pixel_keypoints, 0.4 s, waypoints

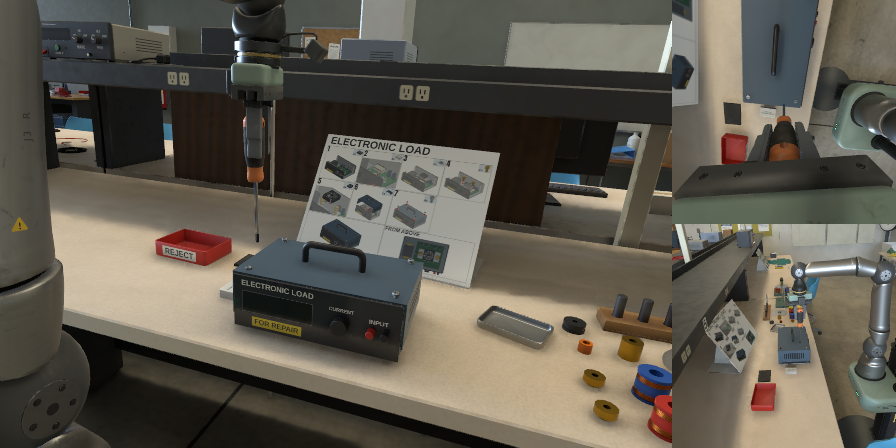R -119 -117 682, -6 95 30, -13 29 -95, 31. Base. Camera 388, 6 -95 -30

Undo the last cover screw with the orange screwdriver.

R416261470429387454404388491 B500500500
